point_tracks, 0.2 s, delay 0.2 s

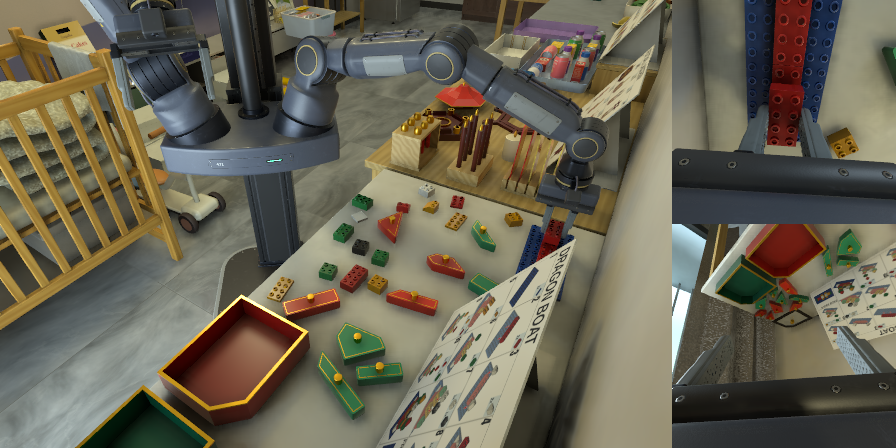R -254 -197 665, 20 98 0, 96 -19 19, 110. L 490 11 972, 4 78 63, -87 -29 40, 30. Base. Camera 692, -3 -78 -63
0: (153.8, 17.7, 0.665)
1: (124.6, 100.5, 0.653)
2: (212.5, 88.8, 0.678)
10: (570.0, 183.4, 0.897)
11: (541.8, 224.8, 0.982)
12: (565.9, 231.4, 0.962)
base: (0.000, 0.000, 0.000)

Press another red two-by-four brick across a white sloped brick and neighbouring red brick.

10: (569.2, 186.3, 0.901)
11: (548.2, 229.3, 0.980)
12: (558.0, 231.9, 0.972)
